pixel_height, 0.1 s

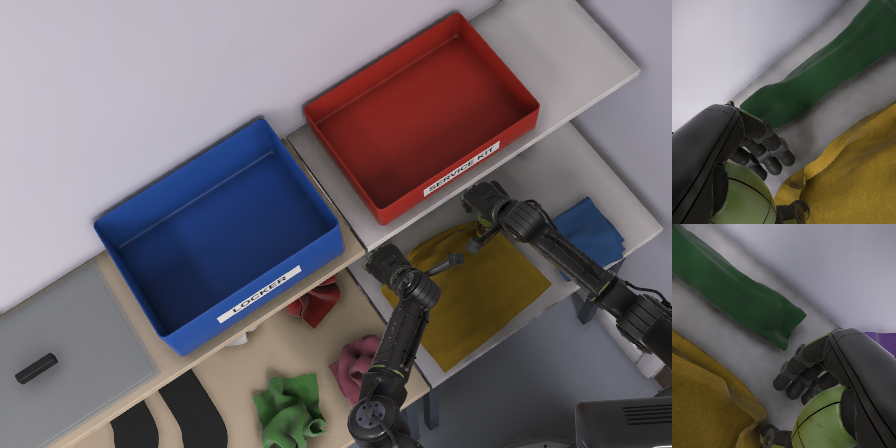R 120 1903 768, -4 100 6, -53 -7 84, 32, tips 15 23 124, 21 70 125, 4 70 125, -13 70 122, -28 72 109. L -61 1904 649, -4 100 6, 55 7 -84, 32, tips 15 -24 125, 21 -70 125, 4 -70 125, -12 -70 121, -28 -73 109. Base. Camera 1932, -9 92 37, 100 10 0

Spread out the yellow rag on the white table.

R476208037500499499499t500500500i500500500m500501500r500500499l500500500 L388267036500500500499t500500500i500500500m500500500r500500500l500500500 B500500500
